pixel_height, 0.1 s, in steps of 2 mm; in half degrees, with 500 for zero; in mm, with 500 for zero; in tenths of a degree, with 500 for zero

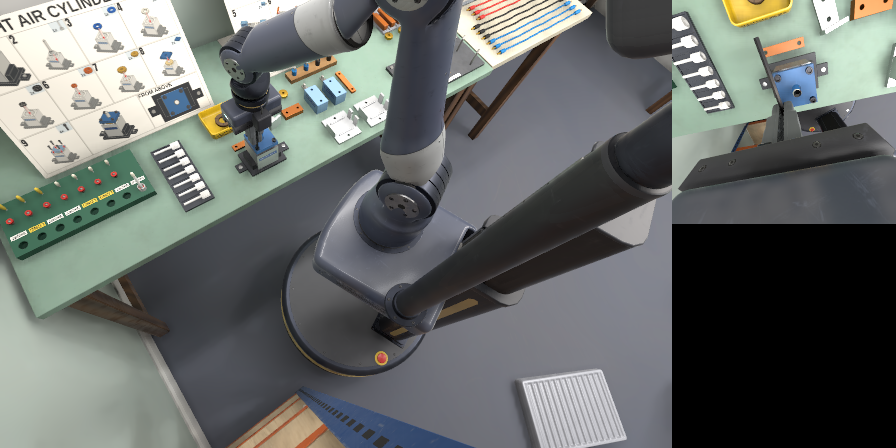R -89 688 492, -1 100 0, 78 1 63, 4. Base. Camera 1608, 12 91 39, 99 -13 0

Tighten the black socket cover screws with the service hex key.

R254137459500519500496 B500500500
